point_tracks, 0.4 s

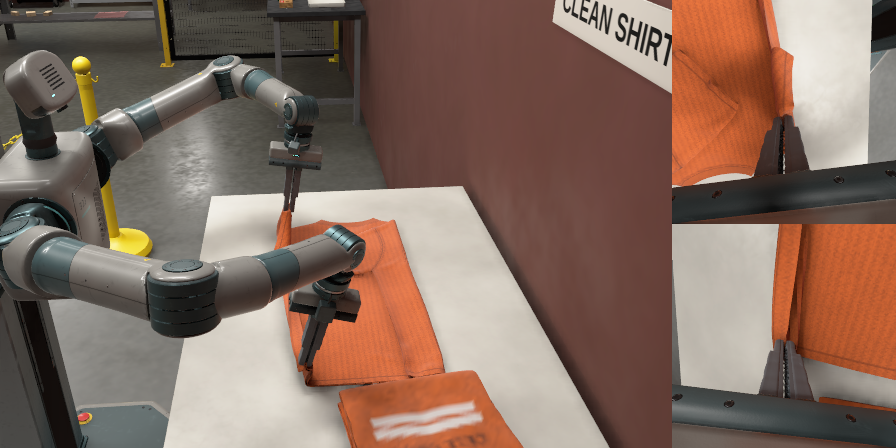R -59 266 1338, -27 86 44, 96 20 20, 3. L -121 -46 1734, -15 87 46, -99 -9 -14, 4. Base. Camera 1733, -1 -88 -48
0: (320.9, 308.4, 1.284)
1: (299.4, 355.7, 1.335)
2: (310.8, 357.6, 1.340)
10: (293.6, 162.5, 1.679)
11: (283.5, 204.7, 1.732)
12: (292.7, 205.6, 1.736)
base: (0.000, 0.000, 0.000)

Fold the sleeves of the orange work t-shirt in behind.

0: (348.6, 309.4, 1.293)
1: (318.2, 353.9, 1.338)
2: (327.7, 356.9, 1.343)
10: (335.1, 164.9, 1.691)
11: (320.8, 205.9, 1.744)
12: (328.5, 207.2, 1.747)
